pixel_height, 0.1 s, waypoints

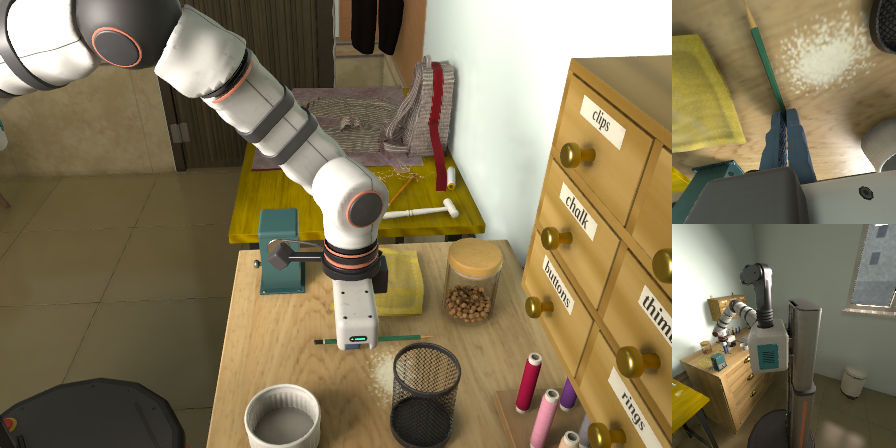R 11 515 513, 0 100 0, 5 0 -100, 5. Camera 533, -1 56 83, 100 2 0

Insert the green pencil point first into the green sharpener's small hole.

R342313062500476506495
